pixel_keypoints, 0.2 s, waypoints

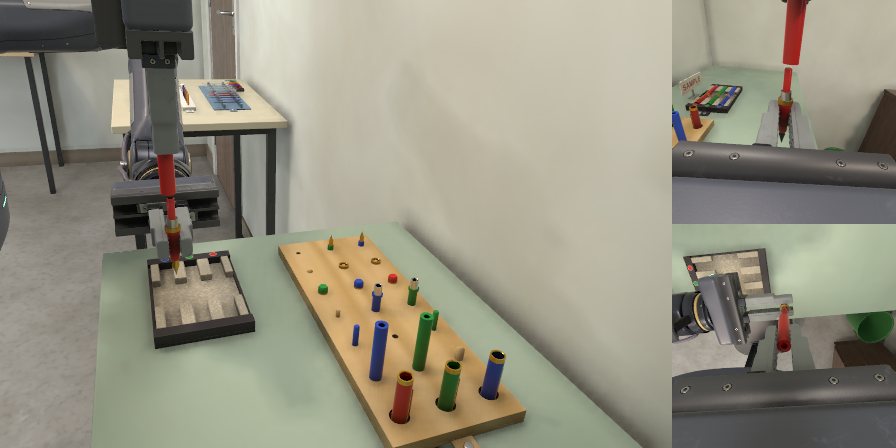R -152 -78 449, -7 90 43, 35 42 -83, 13. L -157 19 492, 35 42 -83, -93 10 -34, 10. Base. Camera 374, 6 -90 -43

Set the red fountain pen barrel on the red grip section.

R317149500329364488330374512 L329458500327529503348526496 B500500500
